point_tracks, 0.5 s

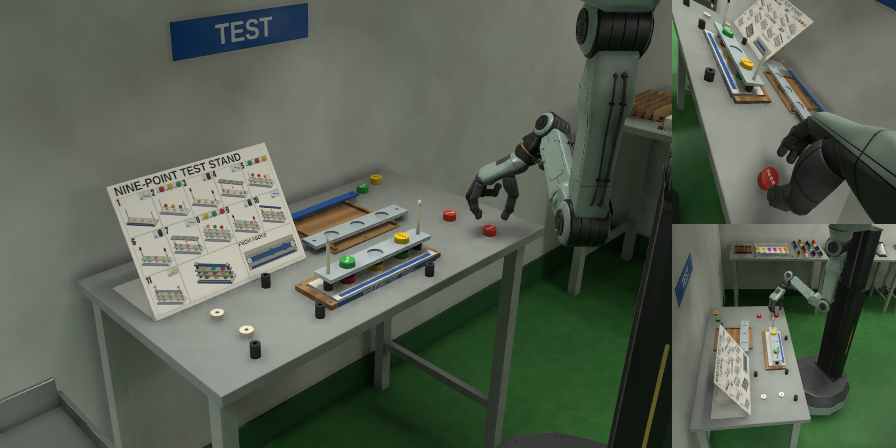R 406 -30 1936, -1 90 43, -97 -10 21, 47, tips 19 24 148, 31 89 150, 8 89 150, -13 48 80. Base. Camera 863, 0 -90 -43
0: (495.4, 168.5, 1.885)
1: (503.9, 212.9, 1.929)
2: (477.9, 210.3, 1.943)
3: (0.019, 0.024, 0.148)
4: (0.031, 0.089, 0.150)
5: (0.008, 0.089, 0.150)
6: (-0.013, 0.048, 0.080)
base: (0.000, 0.000, 0.000)

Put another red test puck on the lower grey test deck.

0: (494.2, 180.1, 1.898)
1: (502.2, 223.9, 1.943)
2: (477.4, 221.4, 1.956)
3: (0.019, 0.025, 0.148)
4: (0.031, 0.088, 0.150)
5: (0.009, 0.087, 0.150)
6: (-0.013, 0.048, 0.079)
